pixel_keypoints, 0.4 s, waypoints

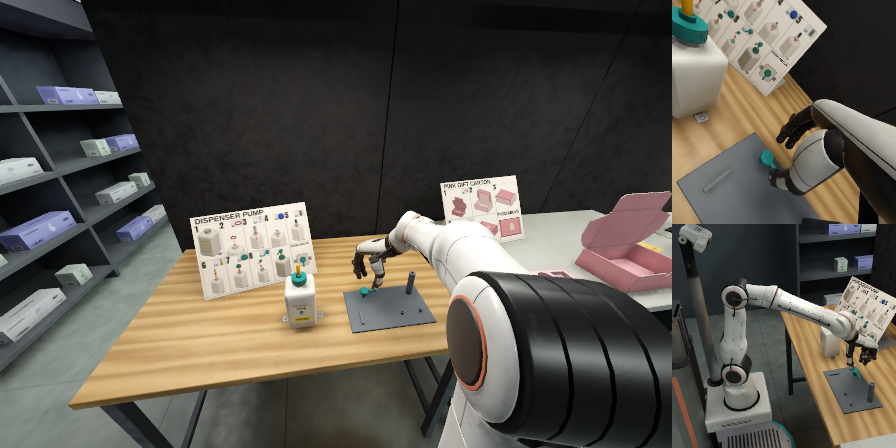R 112 192 780, 1 87 49, -51 -42 75, 50, tips 21 31 177, 34 102 178, 9 102 178, -14 57 94, -30 56 84. Base. Camera 1374, 0 -88 -48

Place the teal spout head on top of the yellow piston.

R529554520532601525522586513t500500500m500500500r500500500l500500499 B500500500
